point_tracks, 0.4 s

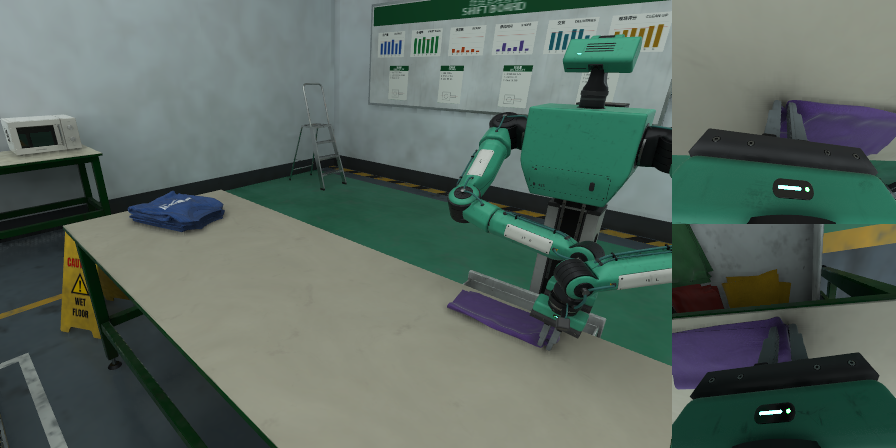R 612 274 1058, -9 92 39, 76 32 -57, 16. L 536 303 981, -4 86 51, -75 -36 55, 10. Base. Camera 1459, 0 -93 -37
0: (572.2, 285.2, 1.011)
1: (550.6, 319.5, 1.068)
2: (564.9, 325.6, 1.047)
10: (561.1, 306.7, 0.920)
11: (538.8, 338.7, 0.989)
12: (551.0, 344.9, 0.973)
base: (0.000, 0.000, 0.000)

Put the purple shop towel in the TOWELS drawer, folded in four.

0: (571.5, 286.2, 1.013)
1: (549.1, 319.7, 1.071)
2: (559.8, 324.9, 1.056)
10: (560.9, 307.1, 0.920)
11: (540.4, 339.9, 0.988)
12: (548.9, 344.3, 0.976)
